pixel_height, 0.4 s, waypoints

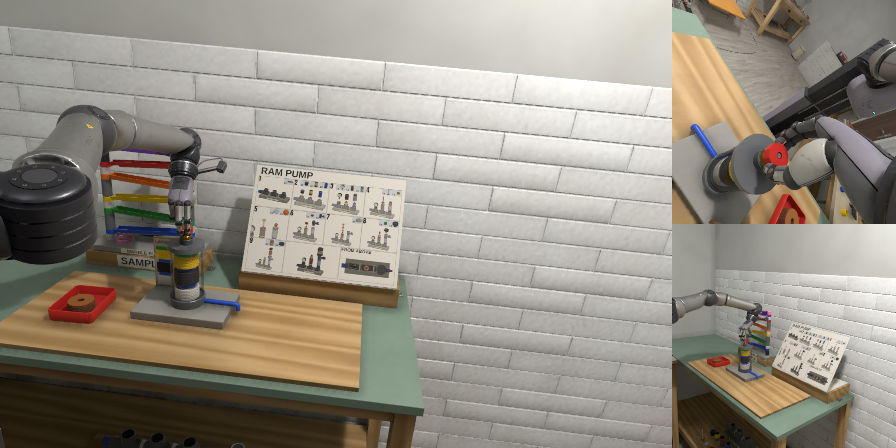R -313 382 947, 1 100 1, 12 1 -99, 27, tips 13 21 104, 20 60 105, 6 61 105, -8 34 50. Base. Camera 611, 3 34 94, 100 -9 0

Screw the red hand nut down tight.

R185226229500625501485t501512497i499494499m500491498r500502498 B500500500
